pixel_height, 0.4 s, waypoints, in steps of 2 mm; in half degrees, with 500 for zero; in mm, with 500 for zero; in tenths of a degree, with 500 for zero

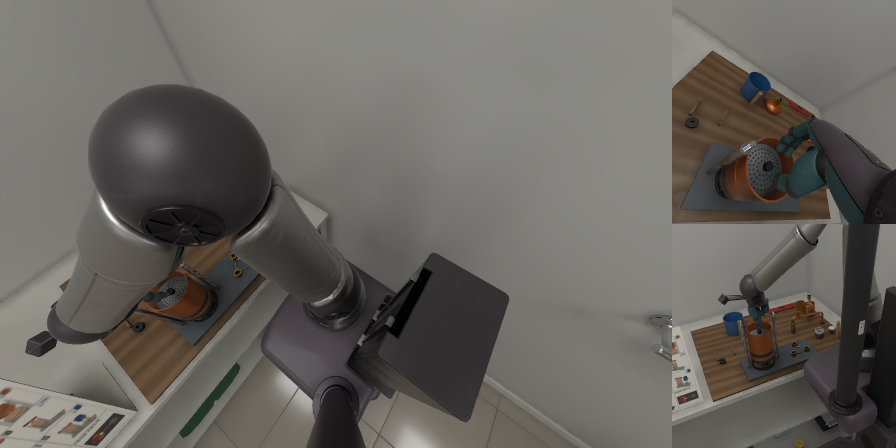R -420 554 156, 5 100 7, -60 -3 80, 28, tips 15 25 125, 24 68 126, 6 69 125, -10 40 66, -21 39 60. Base. Camera 1547, 0 86 51, 100 0 0

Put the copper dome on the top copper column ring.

R158286498500500499500t500499500i500500500m500501500r500500500l500500500 B500500500
